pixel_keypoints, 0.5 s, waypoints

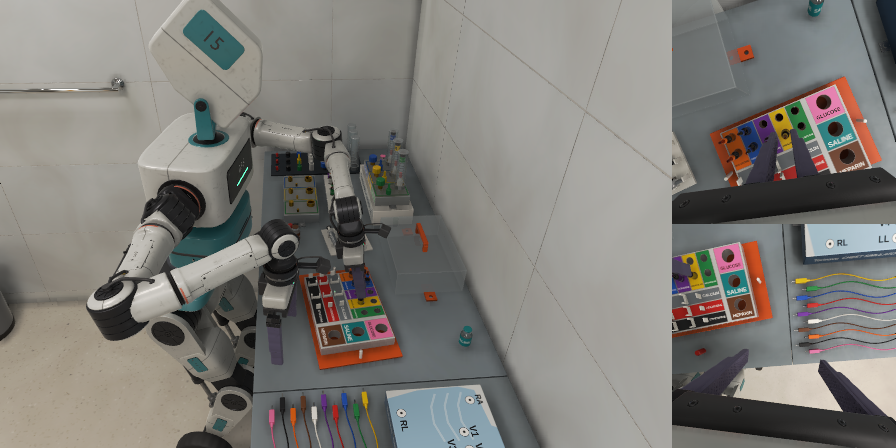R -112 240 1088, -2 82 58, -13 57 -81, 128. L 67 175 1338, 15 81 57, -5 58 -81, 24. Base. Camera 994, 2 -82 -58

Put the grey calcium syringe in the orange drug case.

R446602500 L512510524522567527514550529
